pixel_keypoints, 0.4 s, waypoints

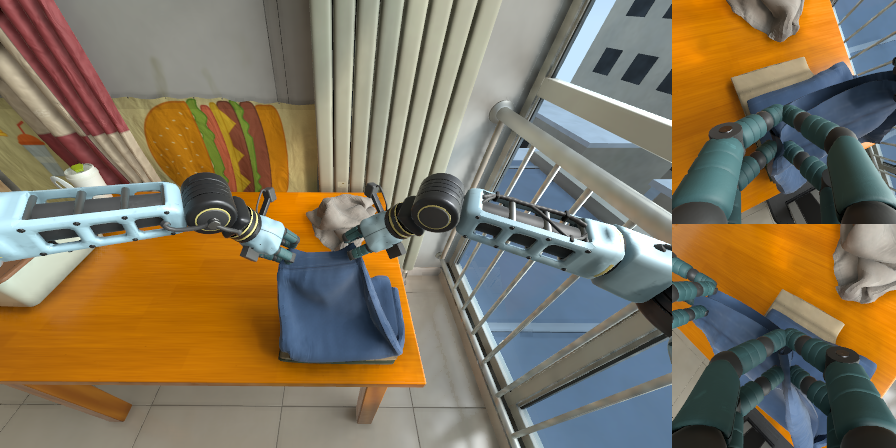R 36 49 542, -52 36 77, 77 -19 61, 0, tips 19 -4 131, 19 6 133, -19 10 129, -19 -7 129. L -105 61 546, 35 41 84, 91 6 -41, 0, tips 19 4 132, 19 -6 133, -19 -12 131, -19 4 130. Base. Head 0 42. Camera 646, 0 -74 -67

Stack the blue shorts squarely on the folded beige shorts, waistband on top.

R543528765512537742518538733t500523485i500463473m500472482r500526483 L431528762462542727456543722t500476485i500538472m500534478r500469478 B500500500
